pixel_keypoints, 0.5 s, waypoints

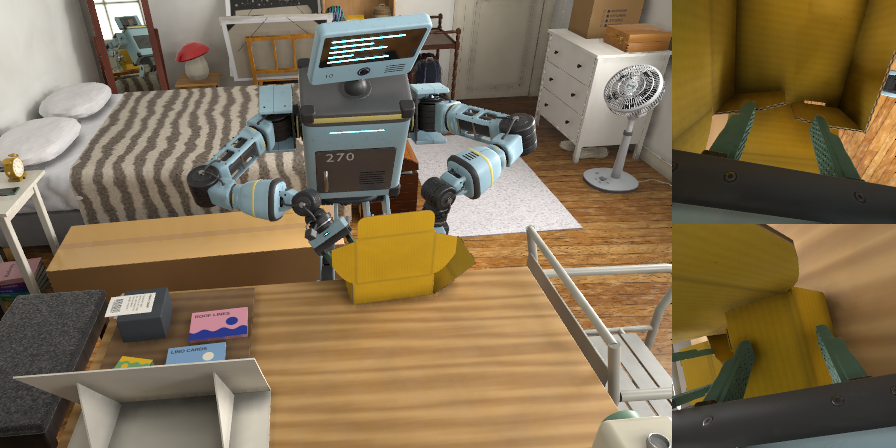R 40 110 1448, 58 81 4, -79 55 25, 64. L 254 96 1492, -7 85 53, -7 -53 84, 56. Base. Camera 1767, -3 -84 -54

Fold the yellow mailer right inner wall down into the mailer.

R506511512533567520502579508 L595497503585538505591565501 B500500500
